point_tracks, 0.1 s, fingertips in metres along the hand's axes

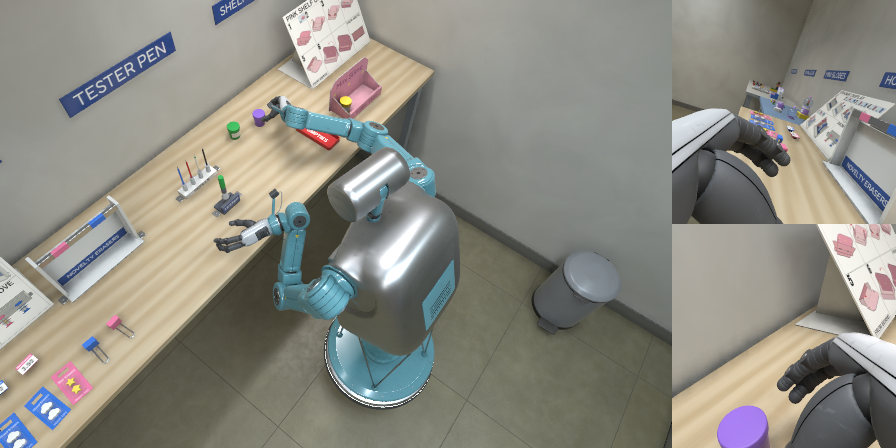R -256 -423 1730, -74 15 65, 29 -80 52, 65, tips 15 7 124, 21 88 126, 4 86 126. L -332 26 1386, -91 -3 41, 33 -65 68, 70, tips 15 -5 124, 21 -89 126, 4 -89 125. Base. Camera 2143, 5 -53 -84
0: (288.5, 100.5, 1.652)
1: (262.8, 118.7, 1.708)
2: (271.1, 103.4, 1.753)
3 thumb: (0.015, 0.007, 0.124)
4 index: (0.021, 0.088, 0.126)
5 middle: (0.004, 0.086, 0.126)
10: (258.6, 233.3, 1.337)
11: (232.1, 222.0, 1.416)
12: (217.5, 241.7, 1.355)
13 thumb: (0.015, -0.005, 0.124)
14 index: (0.021, -0.089, 0.126)
15 middle: (0.004, -0.089, 0.125)
base: (0.000, 0.000, 0.000)

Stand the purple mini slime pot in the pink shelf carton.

0: (283.5, 103.2, 1.671)
1: (258.6, 120.2, 1.729)
2: (266.1, 106.5, 1.769)
3 thumb: (0.015, 0.012, 0.124)
4 index: (0.021, 0.084, 0.126)
5 middle: (0.004, 0.081, 0.126)
10: (258.5, 233.3, 1.337)
11: (232.1, 221.9, 1.416)
12: (217.4, 241.7, 1.355)
13 thumb: (0.015, -0.004, 0.124)
14 index: (0.021, -0.090, 0.126)
